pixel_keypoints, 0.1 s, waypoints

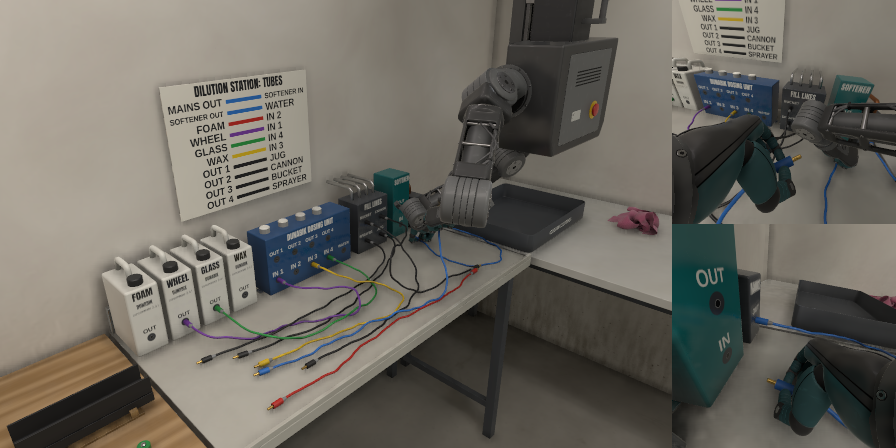R 300 66 1839, -21 73 65, 82 -24 52, 0, tips 17 36 105, 19 58 107, 6 44 69, -10 40 61. L 325 12 1550, 19 50 84, 96 9 -27, 2, tips 18 -34 106, 18 -57 108, 6 -45 62, -10 -44 55. Base. Camera 789, -3 -92 -39

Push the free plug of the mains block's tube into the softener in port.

R589484498577520498581518498t502517490i503484490m500500498r500500498 L601474500604505501600504499t500491496i501508495m500500500r500500500 B500500500
